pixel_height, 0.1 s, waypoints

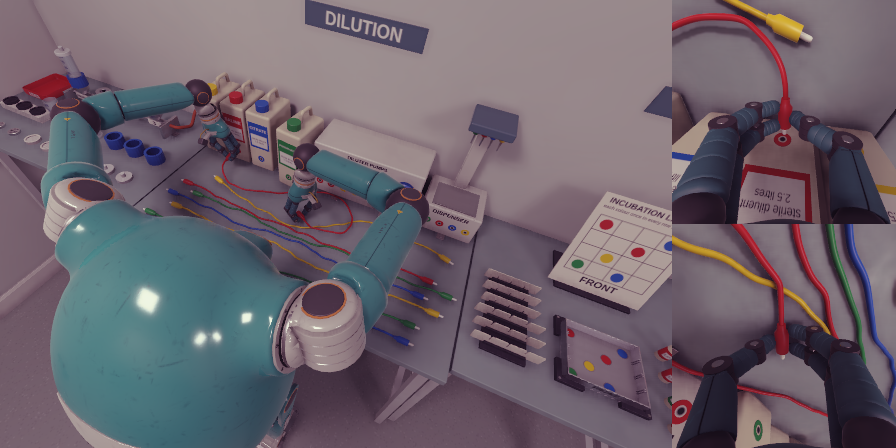R -50 766 678, -8 100 5, -78 -3 -62, 13, tips 0 -18 145, 12 13 147, -12 13 147. L -308 725 897, 18 98 10, -91 13 40, 8, tips 0 14 144, 12 -12 146, -12 -11 146. Base. Camera 784, 6 76 64, 100 -8 0

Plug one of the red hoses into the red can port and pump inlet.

R299213018500500500487t500535481i500476488m500473486 L228153060500500500492t500471483i500524488m500525486 B500500500
